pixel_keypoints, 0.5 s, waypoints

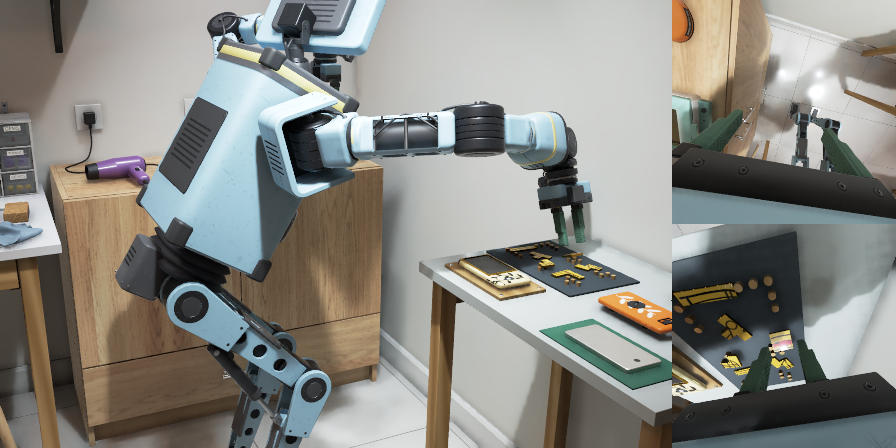R 516 32 1670, 15 99 -1, 90 -14 42, 37. L -30 -337 2172, 0 95 31, 43 28 -86, 110. Base. Camera 590, 0 -95 -31

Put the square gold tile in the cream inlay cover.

R725456498 L489259500 B500500500
